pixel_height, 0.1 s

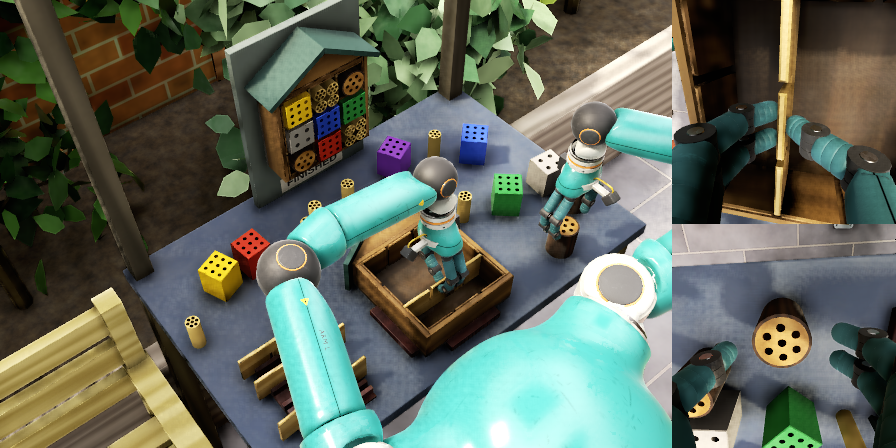R 376 1124 945, 0 100 -1, -80 0 -60, 71, tips 0 -45 146, 12 43 147, -12 43 147. L 134 1155 836, 9 99 -14, -59 16 79, 3, tips 0 9 146, 12 -11 147, -12 -11 146. Base. Camera 1222, -4 76 64, 100 5 0

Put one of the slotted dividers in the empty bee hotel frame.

R568217098500500500501t500500499i500500500m500500500 L442278067500500500505t500503499i500498500m500496499
